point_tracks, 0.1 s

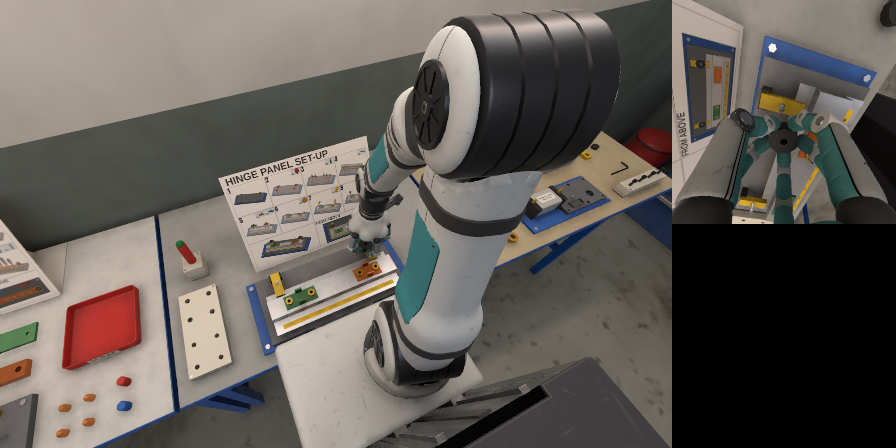R 84 55 818, 1 57 82, -26 80 -55, 30, tips 0 -21 146, 20 -6 146, 13 19 146, -15 20 146, -22 -7 146. Base. Head -23 55. Camera 818, 0 -57 -82
0: (369.2, 217.4, 0.719)
1: (367.1, 235.3, 0.832)
2: (363.5, 250.4, 0.804)
3: (0.000, -0.021, 0.146)
4: (0.020, -0.006, 0.146)
5: (0.013, 0.019, 0.146)
6: (-0.015, 0.020, 0.146)
7: (-0.022, -0.007, 0.146)
base: (0.000, 0.000, 0.000)
head: (-0.409, 0.968)

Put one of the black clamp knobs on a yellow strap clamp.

0: (367.5, 219.0, 0.723)
1: (364.7, 238.8, 0.831)
2: (362.6, 249.5, 0.812)
3: (0.000, -0.010, 0.141)
4: (0.004, -0.001, 0.137)
5: (0.002, 0.004, 0.137)
6: (-0.003, 0.006, 0.137)
7: (-0.006, -0.002, 0.137)
